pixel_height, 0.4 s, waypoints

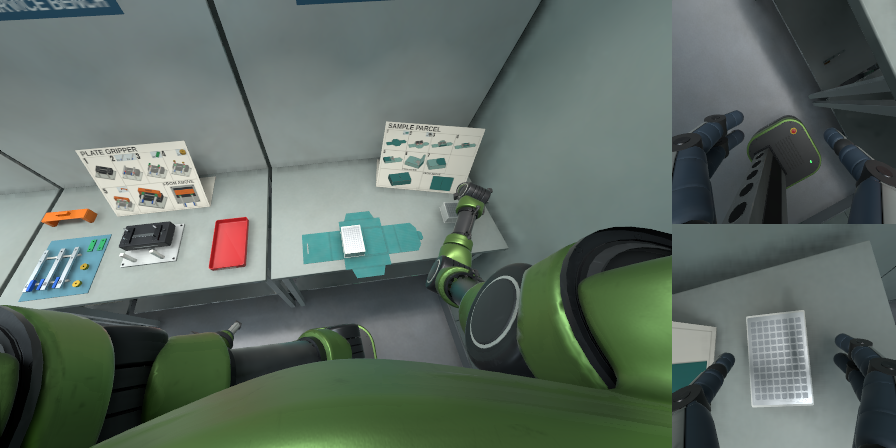R 561 812 547, 42 91 6, 1 6 -100, 110, tips 0 -64 145, 12 63 147, -12 63 147. L -347 804 25, -23 97 12, 47 0 88, 88, tips 0 53 145, 12 -52 147, -12 -52 146. Base. Camera 892, 0 87 50, 100 0 0

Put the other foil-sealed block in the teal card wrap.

R461206069500500500499t500500500i500500500m500500500 L226342088500500500500t500500500i500500500m500500500 B500500500
